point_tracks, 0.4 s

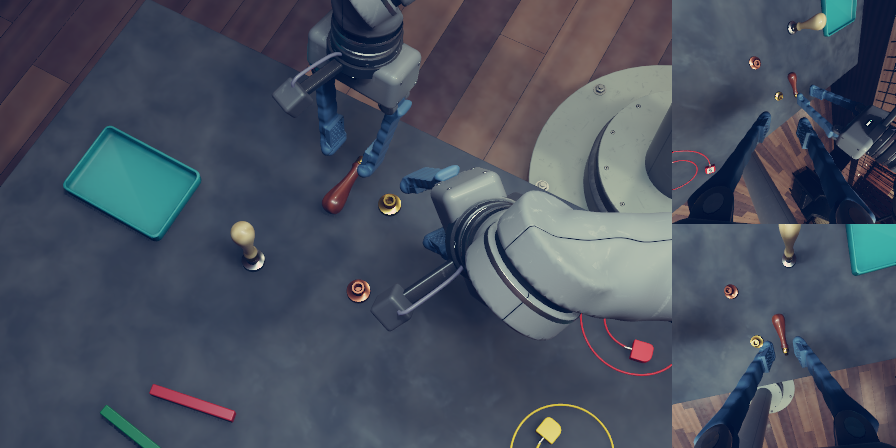R 17 -78 995, -6 54 84, -82 -51 27, 30. L 88 -12 876, -19 -16 97, -38 -90 -22, 42. Camera 945, -6 -39 -92
0: (360.4, 70.9, 0.894)
1: (370.8, 159.7, 0.988)
2: (331.8, 136.3, 1.002)
10: (474.7, 231.6, 0.760)
11: (418.7, 179.0, 0.869)
12: (443.1, 239.6, 0.883)

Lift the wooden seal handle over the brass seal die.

0: (360.9, 93.8, 0.926)
1: (372.6, 177.3, 1.021)
2: (333.5, 156.2, 1.034)
10: (474.7, 231.8, 0.759)
11: (418.7, 179.2, 0.869)
12: (443.1, 239.9, 0.883)
